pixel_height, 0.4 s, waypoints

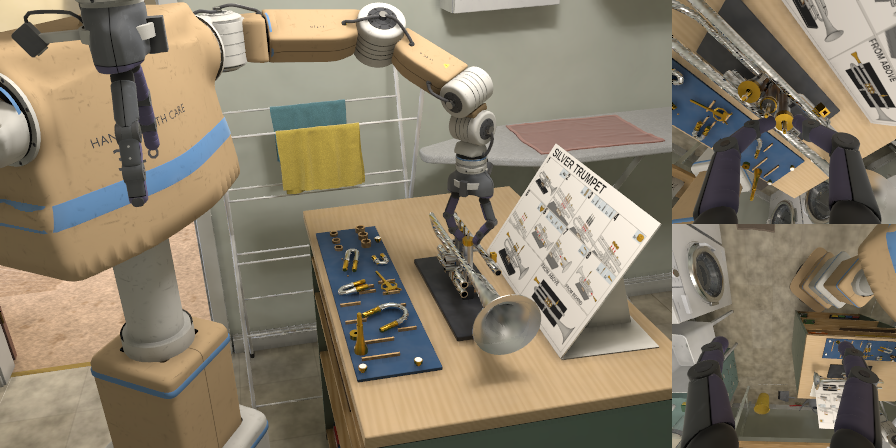R -199 215 596, 0 100 0, -17 0 99, 126, tips 0 -74 146, 0 74 147. L 234 626 1178, 0 100 0, 83 0 -56, 17, tips 0 17 145, 0 -17 145. Base. Camera 784, -3 44 90, 100 6 0

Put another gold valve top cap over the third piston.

R144160569500500500500 L468236157500453500506t500503500i500497500 B500500500
